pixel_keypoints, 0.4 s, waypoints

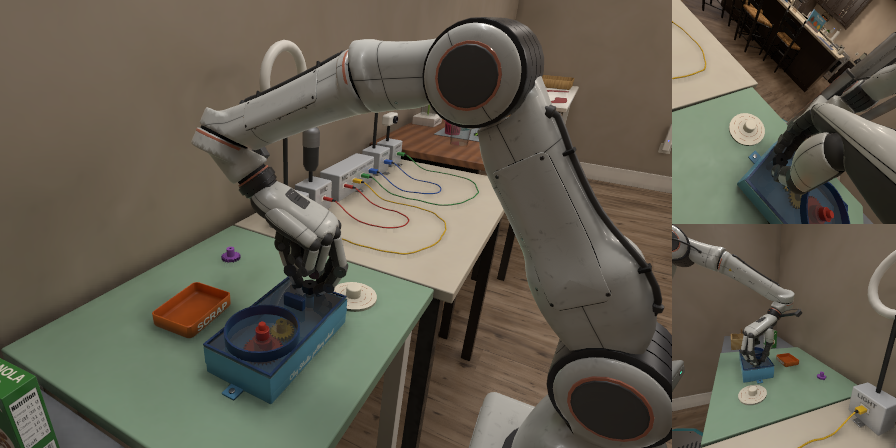R -48 102 809, -3 91 42, 97 12 -20, 19, tips 21 46 176, 34 85 178, 9 88 178, -14 61 79, -31 60 72. Camera 527, 4 -90 -43

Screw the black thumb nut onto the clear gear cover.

R473491498466579497484583497t500499500i500501500m500501500r500500500l501499501
